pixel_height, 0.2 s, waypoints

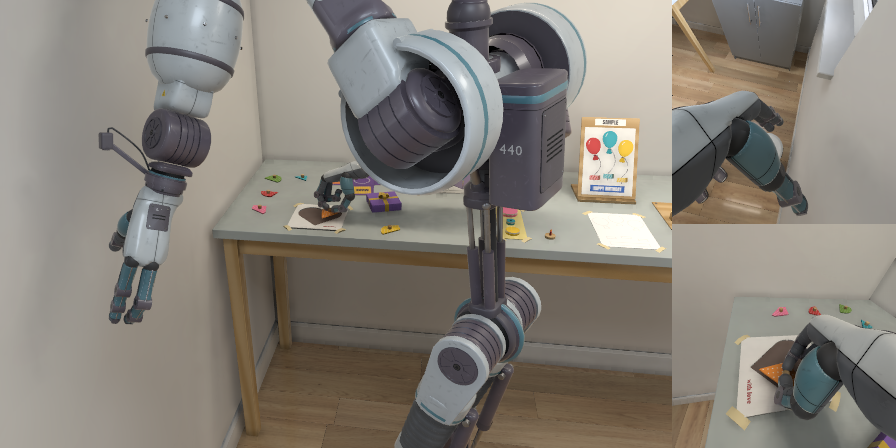R -31 764 1583, -24 92 -32, -81 -1 59, 0, tips 25 44 133, 27 71 135, 9 55 84. L -368 516 832, -57 80 21, -27 -42 87, 119, tips 21 14 152, 30 -130 154, 6 -130 154. Base. Camera 788, -1 45 89, 100 2 0

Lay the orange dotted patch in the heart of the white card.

R328214012503500504500t500503500i500498499m500500500 L118276272 B500500500
